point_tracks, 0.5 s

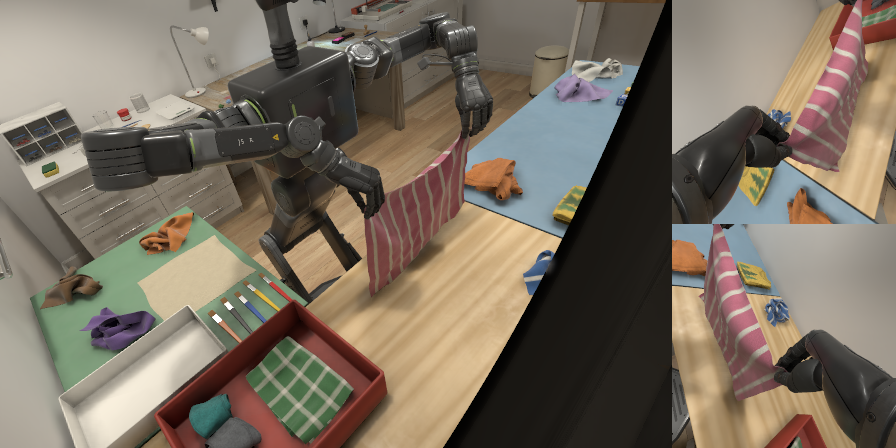R 70 -37 853, 20 75 63, 97 -7 -22, 0, tips 15 40 125, 22 53 126, 5 52 126, -13 47 122, -28 49 110. L 344 -243 1020, 17 77 61, -8 -61 79, 0, tips 15 -45 124, 23 -54 126, 4 -51 126, -12 -47 121, -28 -49 110. Base. Camera 1619, -17 -75 -64
0: (357.5, 159.6, 0.778)
1: (362.1, 206.4, 0.855)
2: (371.0, 205.6, 0.851)
3: (0.015, 0.040, 0.125)
4: (0.022, 0.053, 0.126)
5: (0.005, 0.052, 0.126)
6: (-0.013, 0.047, 0.122)
7: (-0.028, 0.049, 0.110)
10: (467.3, 85.7, 0.947)
11: (464.4, 129.1, 1.028)
12: (467.0, 132.3, 1.012)
13: (0.015, -0.045, 0.124)
14: (0.023, -0.054, 0.126)
15: (0.004, -0.051, 0.126)
16: (-0.012, -0.047, 0.121)
17: (-0.028, -0.049, 0.110)
base: (0.000, 0.000, 0.000)

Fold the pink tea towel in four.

0: (369.7, 177.3, 0.780)
1: (373.1, 222.4, 0.858)
2: (382.1, 221.8, 0.853)
3: (0.017, 0.064, 0.116)
4: (0.020, 0.038, 0.120)
5: (0.005, 0.045, 0.122)
10: (477.2, 100.6, 0.949)
11: (473.5, 142.8, 1.030)
12: (476.2, 146.2, 1.014)
13: (0.017, -0.064, 0.115)
14: (0.020, -0.039, 0.120)
15: (0.005, -0.044, 0.123)
